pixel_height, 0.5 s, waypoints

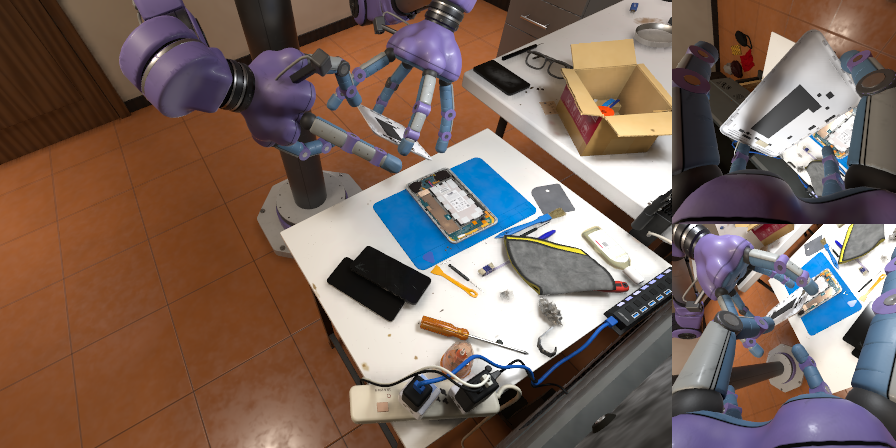R -30 386 495, 65 64 41, -52 77 -38, 44, tips 0 -32 179, 146 0 157, 0 31 179, -146 0 157. L 55 468 568, -47 80 -38, -16 35 92, 188, tips 0 104 179, 116 0 177, 0 -103 180, -116 0 177. Camera 689, -8 80 59, 99 10 0

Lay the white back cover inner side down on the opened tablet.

R354121284499499500489t500507500i500500500m500495500r500500500 L389124221501499499486t500490502i500500500m500516504r500500500
